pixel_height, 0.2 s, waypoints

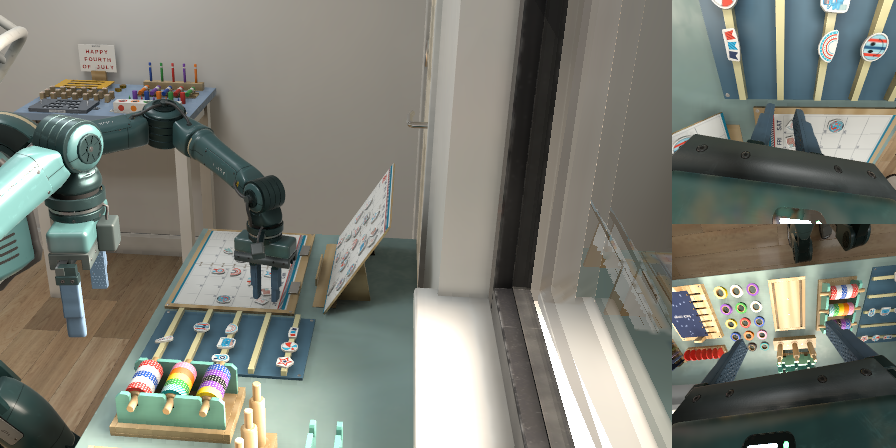R -303 500 870, 0 100 0, -5 0 100, 110. L -125 754 1357, -1 100 0, -95 -1 30, 27. Base. Camera 795, 1 41 91, 100 -2 0

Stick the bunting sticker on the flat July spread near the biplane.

R088301295 L280305036500489499500 B500500500
